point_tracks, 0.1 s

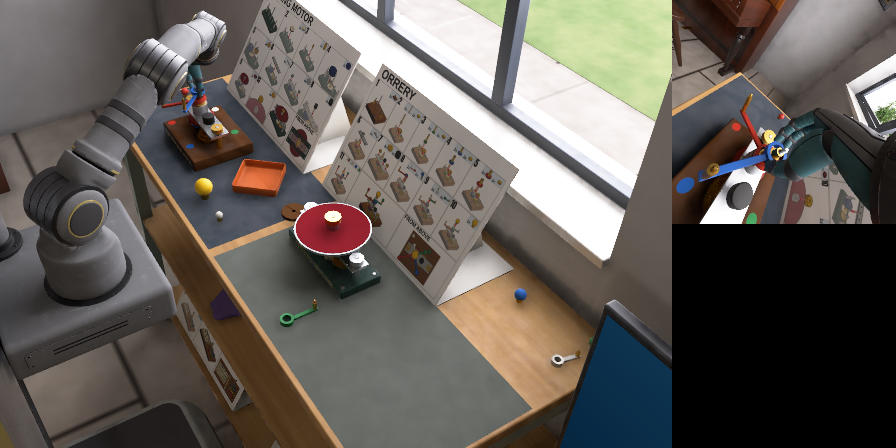R -319 -312 1717, 0 75 66, -42 -60 68, 24, tips 13 19 105, 21 55 105, 6 56 105. Base. Camera 1043, 0 -75 -66
0: (189.4, 39.2, 1.638)
1: (198.9, 91.5, 1.702)
2: (193.3, 82.5, 1.732)
3: (0.013, 0.019, 0.105)
4: (0.021, 0.055, 0.105)
5: (0.006, 0.056, 0.105)
base: (0.000, 0.000, 0.000)

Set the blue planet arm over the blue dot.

0: (189.4, 42.0, 1.642)
1: (199.0, 92.3, 1.712)
2: (193.4, 86.9, 1.730)
3: (0.014, 0.034, 0.101)
4: (0.019, 0.047, 0.104)
5: (0.006, 0.050, 0.103)
